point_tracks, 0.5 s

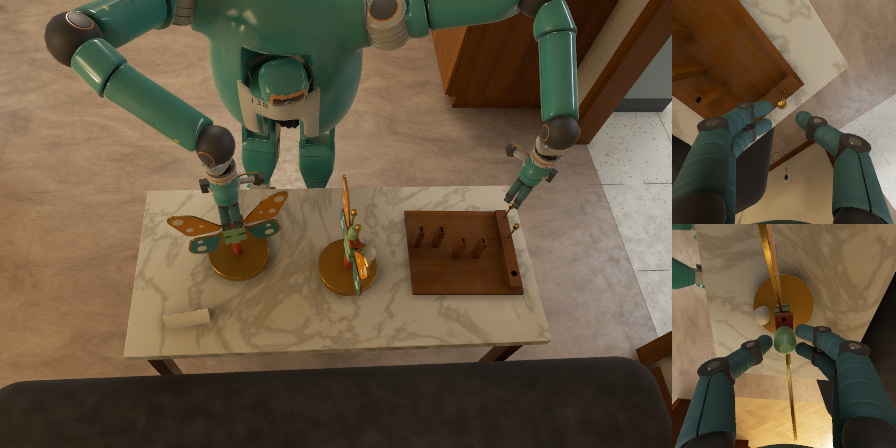R -232 -23 1150, -5 51 86, 24 84 -48, 25, tips 0 -22 145, 12 20 146, -12 20 146. L 448 -71 1281, -6 50 86, 67 -62 41, 26, tips 0 22 145, 12 -21 146, -12 -21 147. Base. Camera 1193, 6 -50 -86
0: (222.5, 180.9, 1.047)
1: (228.2, 204.1, 1.161)
2: (231.1, 221.1, 1.139)
3: (0.000, -0.022, 0.145)
4: (0.012, 0.020, 0.146)
5: (-0.012, 0.020, 0.146)
10: (537.5, 164.9, 1.178)
11: (523.1, 188.7, 1.290)
12: (513.2, 199.7, 1.272)
13: (0.000, 0.022, 0.145)
14: (0.012, -0.021, 0.146)
15: (-0.012, -0.021, 0.147)
base: (0.000, 0.000, 0.000)

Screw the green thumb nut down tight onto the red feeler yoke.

0: (221.2, 182.2, 1.047)
1: (218.8, 211.0, 1.152)
2: (238.7, 215.6, 1.149)
4: (0.012, 0.021, 0.146)
5: (-0.012, 0.021, 0.146)
10: (537.4, 165.2, 1.179)
11: (522.9, 188.9, 1.291)
12: (513.0, 199.9, 1.273)
14: (0.012, -0.020, 0.146)
